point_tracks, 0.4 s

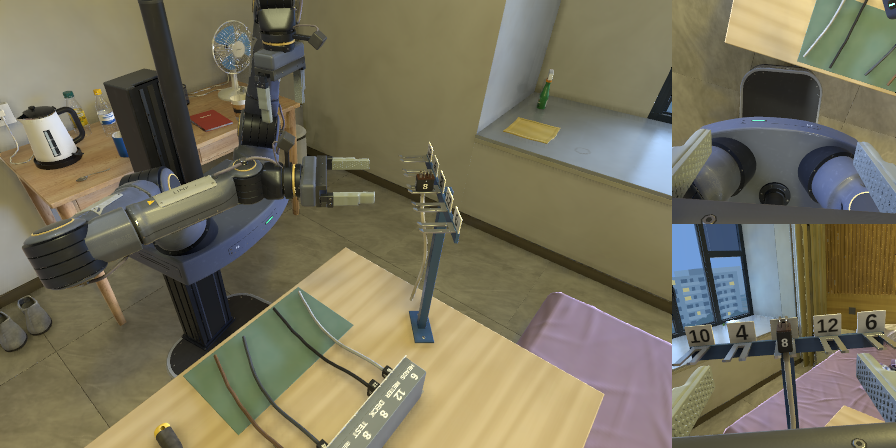R 56 -83 786, 100 -1 1, 2 61 -79, 110. L -111 -252 890, 0 79 62, -49 54 -69, 110. Base. Camera 858, 0 -79 -61
0: (301.1, 179.6, 0.785)
1: (362.1, 162.0, 0.837)
2: (367.2, 198.3, 0.735)
10: (278.2, 46.6, 0.817)
11: (264.7, 116.3, 0.846)
12: (299.7, 95.5, 0.935)
base: (0.000, 0.000, 0.000)

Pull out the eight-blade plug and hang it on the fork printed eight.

done
